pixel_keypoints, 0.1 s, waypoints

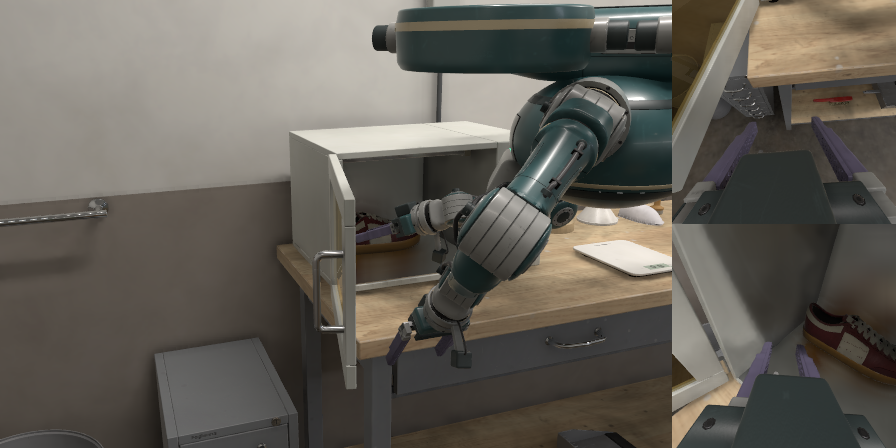R 67 24 1384, -74 23 63, 59 -22 78, 35. L 135 217 1077, -19 59 79, 94 -10 31, 80. Camera 1400, -1 -96 -27

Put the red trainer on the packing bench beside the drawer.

R553479523507501535524493529 L602639501605684500552698500
